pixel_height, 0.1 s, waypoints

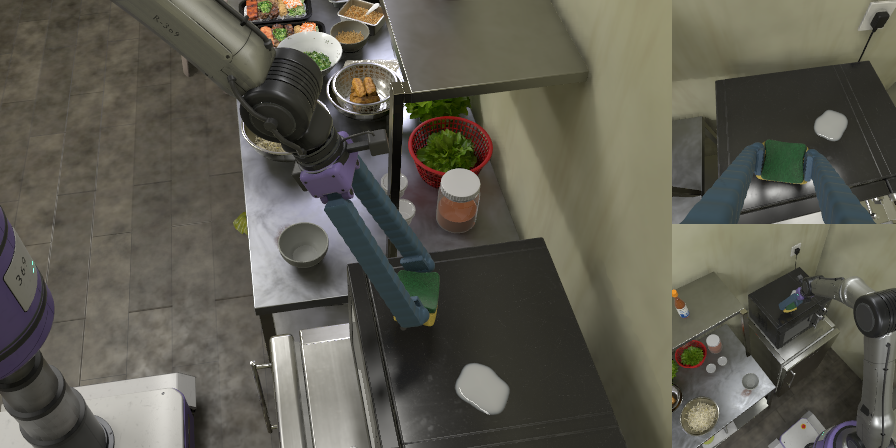R 86 967 654, 42 91 -7, -17 0 -99, 68. Camera 1402, -3 78 63, 100 4 0

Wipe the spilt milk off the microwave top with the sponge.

R432314429499507498499
